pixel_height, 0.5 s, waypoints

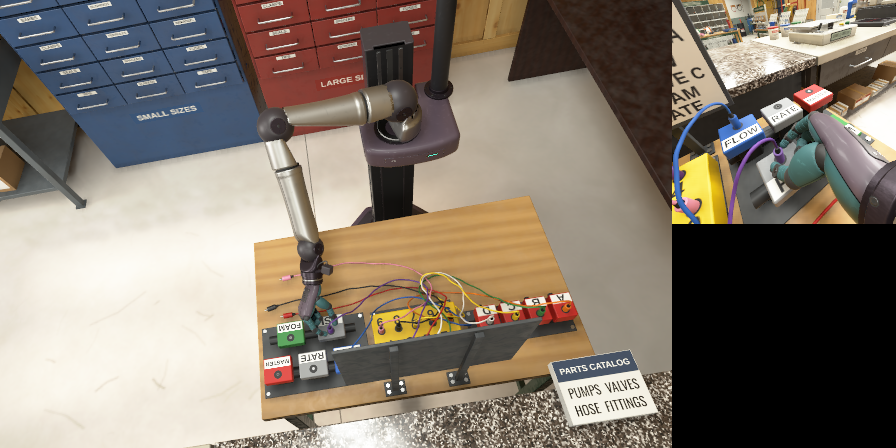R -176 1317 427, 50 73 -47, -68 -1 -74, 15, tips 17 26 124, 15 66 125, 7 44 66, -10 40 59, -22 41 53. Base. Camera 1408, -10 86 50, 99 12 0

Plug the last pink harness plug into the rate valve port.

R326325095499500500494t499507499i501494498m500499507r500500506l500499505 B500500500
